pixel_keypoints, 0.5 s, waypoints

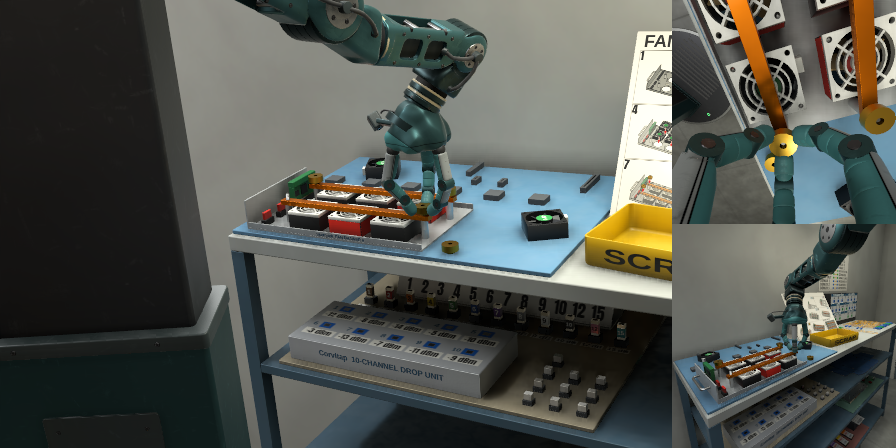R 133 -30 1466, 11 93 35, 97 -17 15, 19, tips 0 -19 152, 15 9 152, -15 9 152. Base. Camera 1444, -11 -93 -35

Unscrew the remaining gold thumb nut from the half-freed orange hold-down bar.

R579355500585472495586464506t500512495i485490491m514491492 B500500500
